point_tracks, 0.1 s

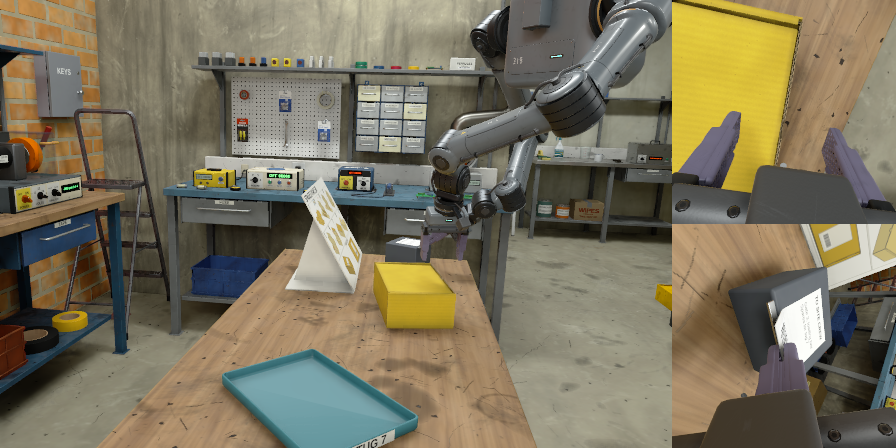R 305 50 1726, -66 52 54, -51 -84 19, 2. L 265 75 1357, -2 88 47, 100 0 5, 79. Base. Camera 482, 3 -98 -20
0: (460.2, 218.8, 1.661)
1: (432.6, 241.6, 1.724)
2: (428.8, 235.6, 1.728)
10: (446.4, 210.2, 1.301)
11: (460.2, 252.9, 1.359)
12: (421.0, 253.0, 1.354)
base: (0.000, 0.000, 0.000)

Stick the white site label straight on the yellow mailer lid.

0: (458.6, 218.1, 1.664)
1: (430.8, 240.5, 1.727)
2: (427.4, 235.2, 1.731)
10: (446.1, 209.8, 1.301)
11: (459.9, 252.6, 1.360)
12: (420.7, 252.6, 1.355)
